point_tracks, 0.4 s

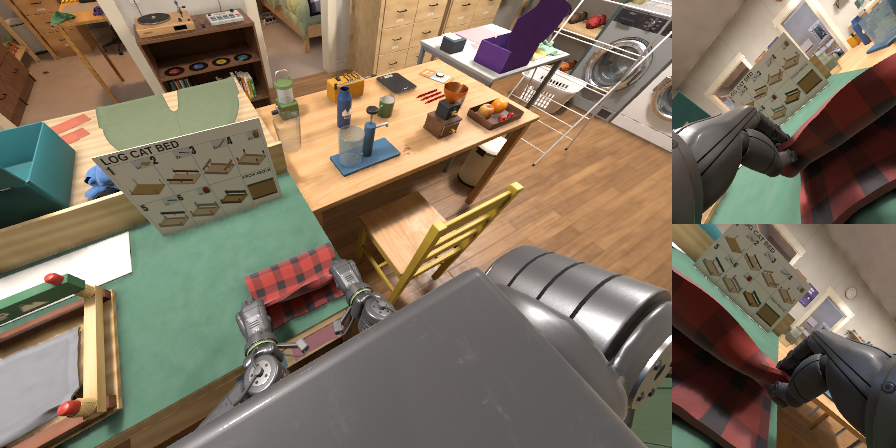R -6 136 668, -24 11 97, -40 -92 0, 8, tips 12 21 104, 18 42 106, 3 41 107, -11 39 103, -23 40 92. L -193 214 613, -24 12 96, 40 92 -1, 4, tips 15 -32 103, 19 -48 107, 3 -50 105, -10 -43 100, -23 -40 92. Base. Camera 1516, 0 -56 -83
0: (344.6, 276.1, 0.552)
1: (334.7, 276.1, 0.668)
2: (330.7, 267.0, 0.668)
3: (0.012, 0.021, 0.104)
4: (0.018, 0.042, 0.106)
5: (0.003, 0.041, 0.107)
6: (-0.011, 0.039, 0.103)
7: (-0.023, 0.040, 0.092)
10: (255.8, 318.9, 0.498)
11: (261.5, 310.5, 0.613)
12: (257.8, 301.9, 0.614)
13: (0.015, -0.032, 0.103)
14: (0.019, -0.048, 0.107)
15: (0.003, -0.050, 0.105)
16: (-0.010, -0.043, 0.100)
17: (-0.023, -0.040, 0.092)
base: (0.000, 0.000, 0.000)

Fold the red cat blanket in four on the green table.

0: (347.4, 285.1, 0.557)
1: (335.5, 279.9, 0.673)
2: (332.7, 273.4, 0.672)
3: (0.018, 0.062, 0.083)
4: (0.014, 0.018, 0.092)
5: (0.004, 0.027, 0.099)
6: (-0.011, 0.038, 0.102)
7: (-0.023, 0.039, 0.092)
10: (261.2, 328.6, 0.504)
11: (264.3, 315.1, 0.620)
12: (261.2, 308.1, 0.619)
13: (0.018, -0.065, 0.082)
14: (0.014, -0.017, 0.091)
15: (0.004, -0.040, 0.100)
